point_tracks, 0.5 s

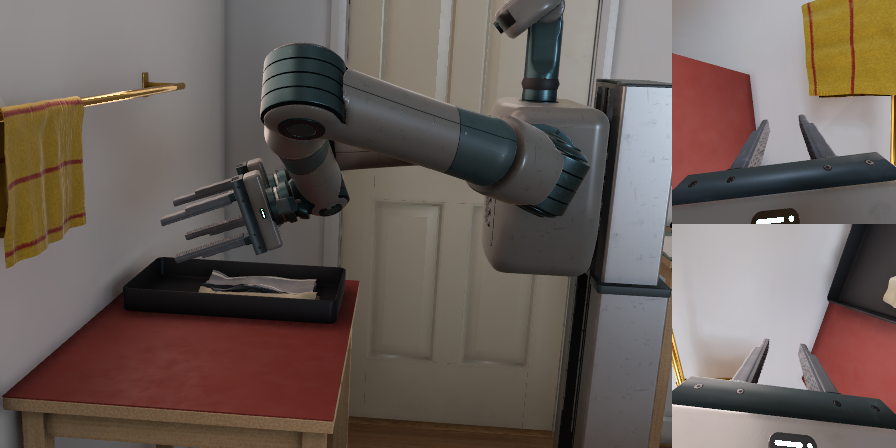R -277 -11 1397, -96 29 -1, 28 93 24, 55. L -265 24 1247, -95 31 -2, -29 -92 -25, 55. Base. Camera 539, 3 -97 -23
0: (247.3, 197.8, 1.399)
1: (178.6, 197.9, 1.388)
2: (192.0, 235.6, 1.406)
10: (244.0, 215.0, 1.249)
11: (166.9, 216.3, 1.238)
12: (182.6, 258.0, 1.257)
base: (0.000, 0.000, 0.000)

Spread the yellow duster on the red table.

0: (234.1, 217.0, 1.334)
1: (167.0, 192.2, 1.331)
2: (167.1, 233.4, 1.348)
10: (215.4, 237.4, 1.183)
11: (139.5, 209.9, 1.179)
12: (140.2, 256.0, 1.197)
